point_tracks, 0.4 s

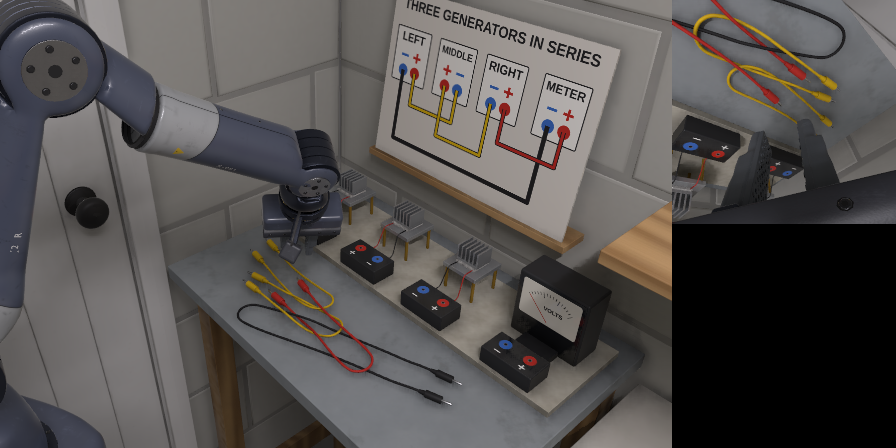R -60 35 1047, -11 50 86, -99 4 -15, 25. Camera 760, 0 -83 -56
0: (301.8, 205.1, 0.944)
1: (310.6, 245.2, 1.051)
2: (281.8, 246.4, 1.044)

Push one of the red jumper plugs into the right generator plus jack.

0: (313.9, 213.1, 1.048)
1: (316.1, 251.1, 1.153)
2: (292.2, 258.8, 1.136)
